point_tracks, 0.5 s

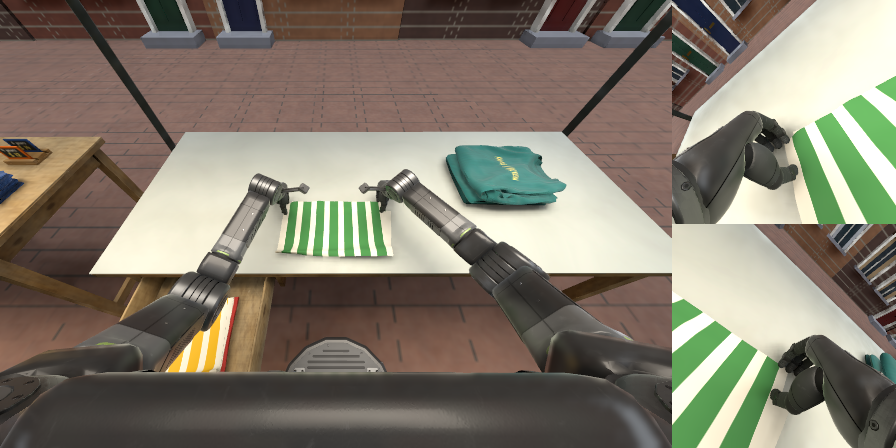R 166 -73 828, 0 59 81, 0 -81 59, 35, tips 15 22 124, 21 72 126, 4 72 125, -12 72 122, -28 75 109. L -186 -64 823, 0 59 81, 11 81 -58, 35, tips 15 -22 125, 21 -72 125, 4 -72 125, -12 -73 122, -28 -74 109. Base. Head 0 54. Camera 1446, 0 -58 -81
0: (385.8, 179.1, 0.731)
1: (380.7, 209.0, 0.812)
2: (378.9, 197.8, 0.844)
3: (0.015, 0.022, 0.124)
4: (0.021, 0.072, 0.126)
5: (0.004, 0.072, 0.125)
6: (-0.012, 0.072, 0.122)
7: (-0.028, 0.075, 0.109)
10: (277.6, 181.5, 0.726)
11: (284.2, 211.3, 0.807)
12: (284.5, 199.9, 0.839)
13: (0.015, -0.022, 0.125)
14: (0.021, -0.072, 0.125)
15: (0.004, -0.072, 0.125)
16: (-0.012, -0.073, 0.122)
17: (-0.028, -0.074, 0.109)
base: (0.000, 0.000, 0.000)
head: (0.001, 0.942)

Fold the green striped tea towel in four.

0: (385.7, 179.9, 0.733)
1: (380.4, 208.0, 0.819)
2: (379.1, 199.9, 0.842)
3: (0.015, 0.029, 0.125)
4: (0.021, 0.061, 0.126)
5: (0.004, 0.063, 0.126)
6: (-0.012, 0.062, 0.122)
7: (-0.028, 0.066, 0.109)
10: (277.8, 181.7, 0.727)
11: (284.3, 209.8, 0.813)
12: (284.6, 201.6, 0.836)
13: (0.015, -0.030, 0.125)
14: (0.021, -0.064, 0.125)
15: (0.004, -0.064, 0.125)
16: (-0.012, -0.064, 0.122)
17: (-0.028, -0.065, 0.109)
head: (-0.001, 0.941)
